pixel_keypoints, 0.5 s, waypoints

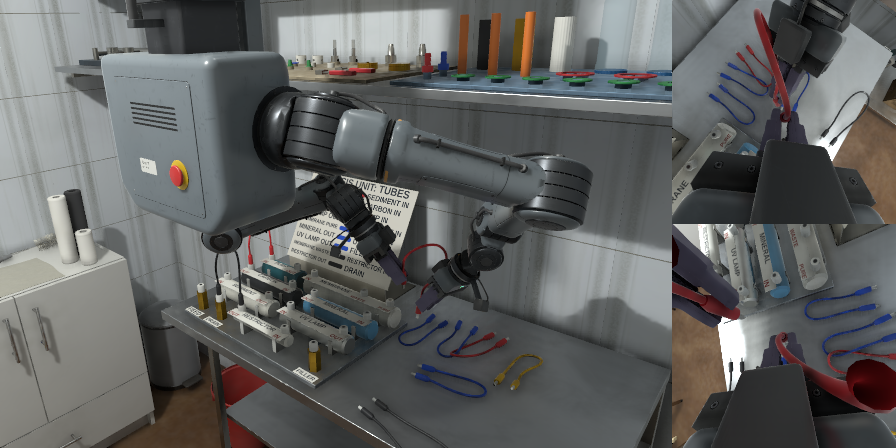R 206 184 1223, -49 63 60, 72 -10 69, 12. L 146 119 1207, 60 79 12, -28 35 -89, 12. Base. Camera 1615, -3 -94 -35

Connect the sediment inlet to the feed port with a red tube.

R620573500585618503591616497 L532514500561579504564573496 B478565499
